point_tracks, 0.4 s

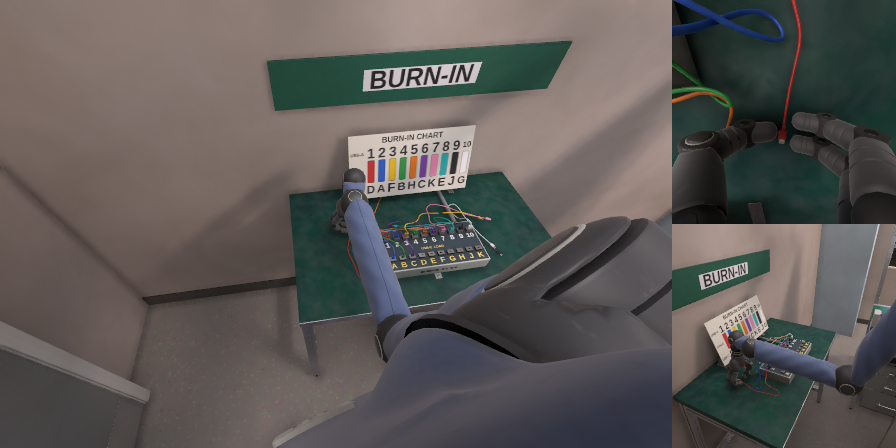R 54 21 1211, -2 63 77, -100 -1 -2, 16, tips 0 -20 158, 15 18 160, -15 19 160. Base. Head -35 50. Camera 953, 0 -64 -77
0: (350.5, 207.9, 1.119)
1: (353.2, 228.3, 1.212)
2: (344.2, 228.2, 1.211)
3: (0.000, -0.020, 0.158)
4: (0.015, 0.018, 0.160)
5: (-0.015, 0.019, 0.160)
base: (0.000, 0.000, 0.000)
head: (-0.610, 0.874)

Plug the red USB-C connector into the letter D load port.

0: (350.4, 209.4, 1.124)
1: (353.1, 229.6, 1.218)
2: (344.2, 229.6, 1.217)
5: (-0.015, 0.018, 0.160)
head: (-0.607, 0.873)
